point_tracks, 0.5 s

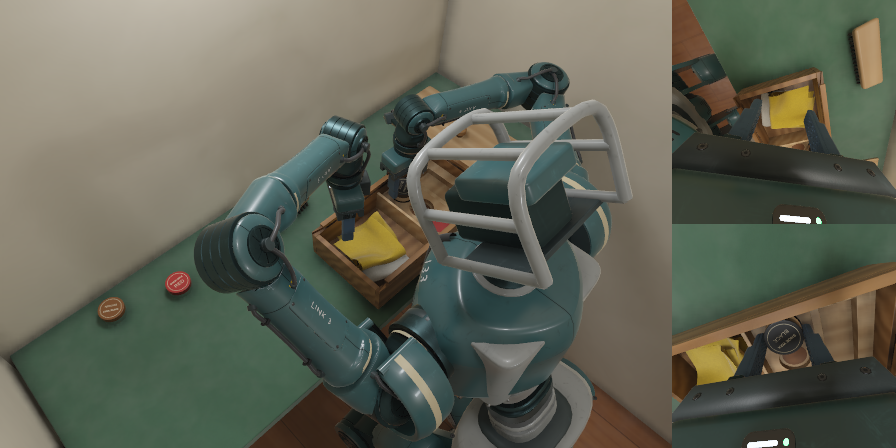R 150 -84 1247, 0 60 80, 80 -48 36, 50. L 13 -7 1048, 1 60 80, -23 -78 59, 60. Base. Camera 1013, -2 -60 -80
0: (408.0, 146.6, 1.152)
1: (390.6, 192.4, 1.235)
2: (414.5, 177.9, 1.260)
10: (342.3, 175.8, 0.953)
11: (337.3, 202.9, 1.072)
12: (347.3, 236.0, 1.025)
base: (0.000, 0.000, 0.000)

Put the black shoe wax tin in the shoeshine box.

0: (407.4, 151.5, 1.163)
1: (391.9, 195.5, 1.248)
2: (412.2, 183.1, 1.270)
10: (342.3, 175.8, 0.953)
11: (337.2, 202.9, 1.072)
12: (347.3, 236.0, 1.025)
